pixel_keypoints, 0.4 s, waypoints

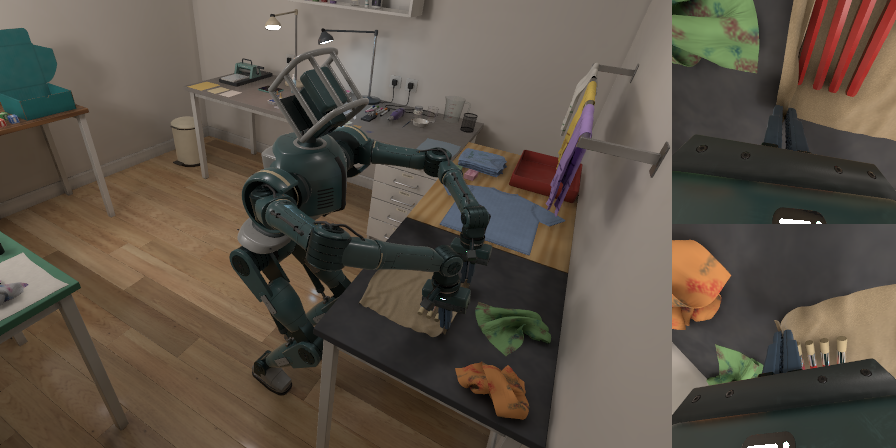R 292 264 1038, 13 84 52, -85 -17 50, 2. L 404 166 1203, 5 89 46, -86 -20 48, 7. Base. Camera 1592, 6 -82 -57

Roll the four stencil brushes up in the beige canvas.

R598587509605641504600638501 L624521509621572501626573505 B500500500
